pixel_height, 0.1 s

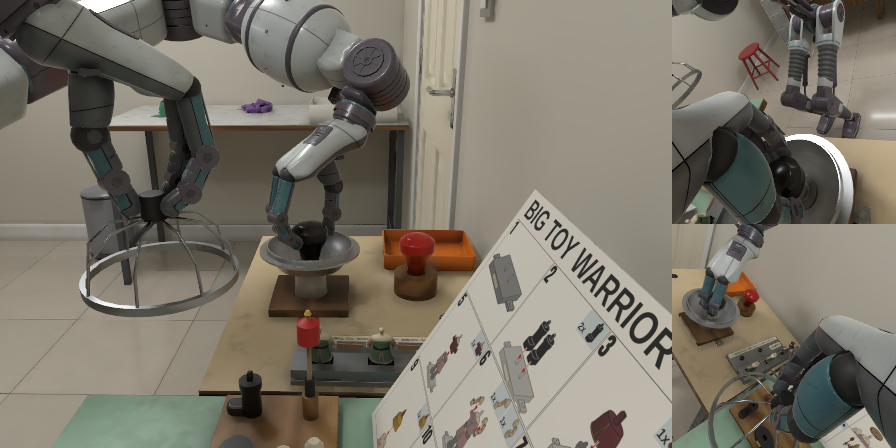R -171 147 484, 1 100 0, 89 -1 45, 14, tips 21 40 153, 30 74 155, 6 73 155. L -46 298 791, 0 100 0, 80 0 61, 47, tips 21 -22 153, 30 -90 154, 5 -90 154. Camera 416, 0 34 94, 100 1 0

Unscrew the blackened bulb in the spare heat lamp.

R149192270500500500486t504513496i499489496m500496498 L307225123499448500485t502483497i499513497m500507498
